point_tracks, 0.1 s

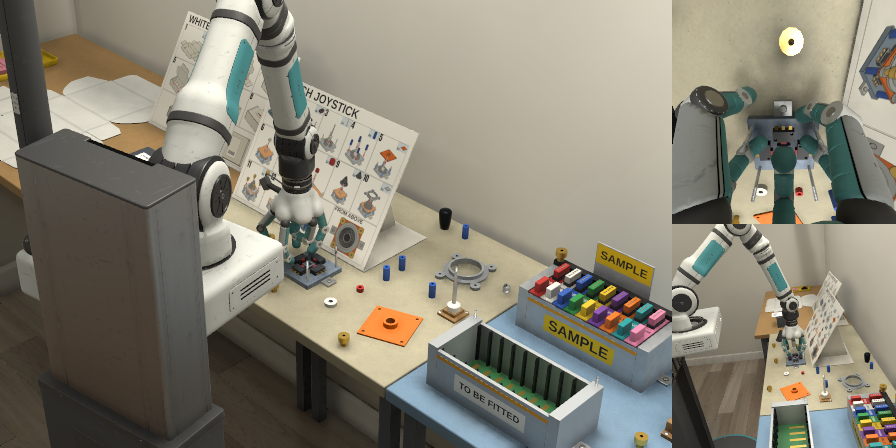R -78 55 2224, -1 85 52, 98 11 -16, 58, tips 0 -61 147, 33 -10 147, 17 23 147, 12 -17 93, -28 -9 147. Base. Camera 2034, 0 -86 -52
0: (296.3, 198.9, 2.161)
1: (278.3, 247.8, 2.230)
2: (315.5, 252.1, 2.217)
3: (0.000, -0.061, 0.147)
4: (0.033, -0.010, 0.147)
5: (0.017, 0.023, 0.147)
6: (0.012, -0.017, 0.093)
7: (-0.028, -0.009, 0.147)
base: (0.000, 0.000, 0.000)

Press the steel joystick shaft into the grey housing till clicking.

0: (296.6, 196.0, 2.157)
1: (278.6, 245.0, 2.226)
2: (316.0, 249.4, 2.213)
